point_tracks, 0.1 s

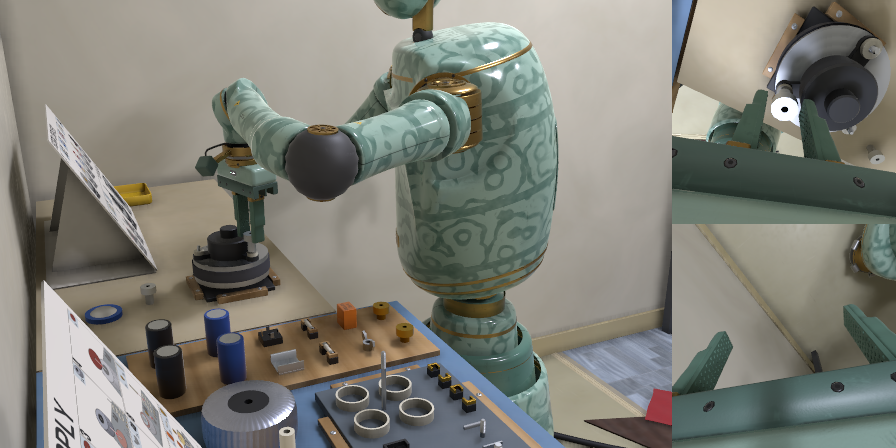R 250 -76 1981, 5 94 33, 0 33 -94, 110. L -143 13 1213, 4 95 32, -63 -23 74, 33. Base. Camera 1328, -3 -95 -32
0: (426.2, 152.4, 1.941)
1: (423.6, 188.4, 2.042)
2: (429.5, 202.6, 1.920)
10: (244.3, 161.1, 1.175)
11: (241.2, 227.4, 1.233)
12: (258.4, 234.8, 1.194)
base: (0.000, 0.000, 0.000)

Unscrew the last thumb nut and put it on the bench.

0: (426.3, 152.4, 1.941)
1: (423.7, 188.3, 2.042)
2: (429.6, 202.6, 1.919)
10: (244.7, 161.3, 1.175)
11: (249.0, 226.3, 1.238)
12: (251.2, 236.4, 1.189)
